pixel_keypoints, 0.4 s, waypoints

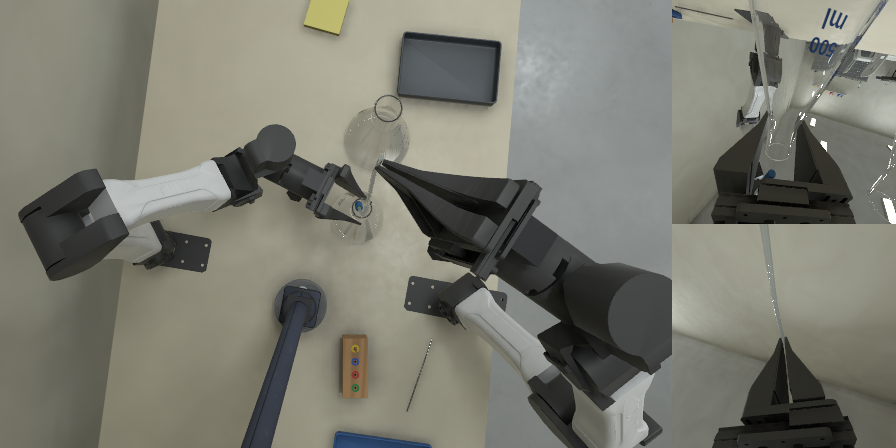R 47 -46 429, -82 -55 -18, -55 84 -6, 4. L 42 -23 852, 89 45 10, 45 -89 6, 39. Camera 984, 0 -7 -100

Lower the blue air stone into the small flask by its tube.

R655530500558406500546434500 L462432500530459500517499500
